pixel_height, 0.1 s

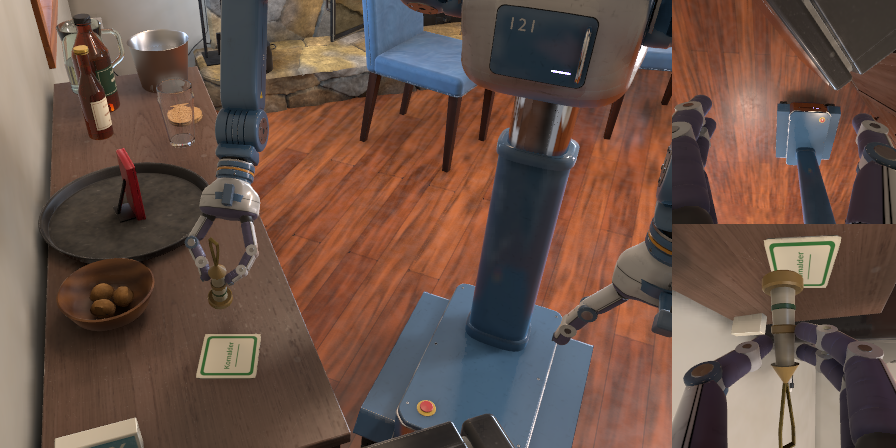R -178 647 741, -13 68 -73, 99 12 -6, 21, tips 0 -19 145, 12 18 146, -12 19 146. L 326 525 468, 0 100 0, -90 0 44, 126, tips 0 75 145, 12 -74 147, -12 -74 147. Camera 781, 0 60 80, 100 0 0

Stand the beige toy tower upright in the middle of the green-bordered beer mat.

R222295115481505497486t500514495i500491497m500490497 L632355256
